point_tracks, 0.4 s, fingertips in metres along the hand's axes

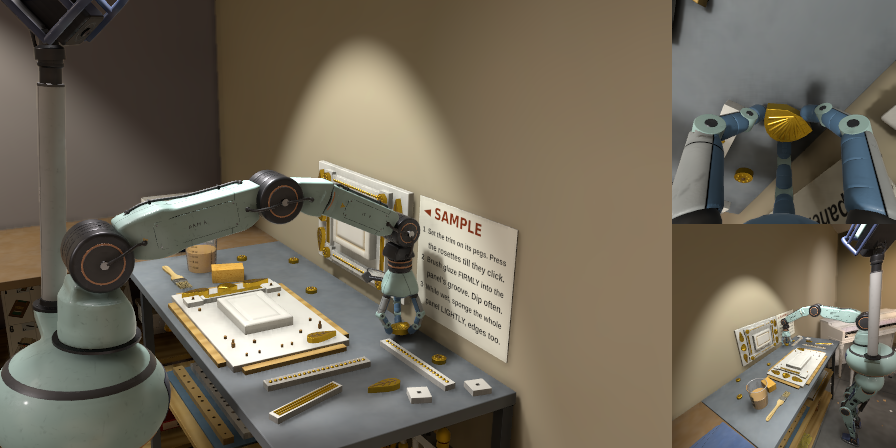R 158 253 1753, 2 96 29, 85 -17 49, 44, tips 0 -31 147, 26 15 146, -26 15 147. Base. Camera 755, 1 -96 -27
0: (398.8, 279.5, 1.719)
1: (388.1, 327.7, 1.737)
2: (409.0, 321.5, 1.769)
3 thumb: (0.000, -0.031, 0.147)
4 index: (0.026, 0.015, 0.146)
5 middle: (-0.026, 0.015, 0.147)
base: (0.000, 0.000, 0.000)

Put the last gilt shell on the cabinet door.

0: (396.1, 272.0, 1.687)
1: (387.6, 320.4, 1.710)
2: (404.1, 315.7, 1.734)
3 thumb: (0.000, -0.025, 0.145)
4 index: (0.019, 0.011, 0.144)
5 middle: (-0.017, 0.010, 0.144)
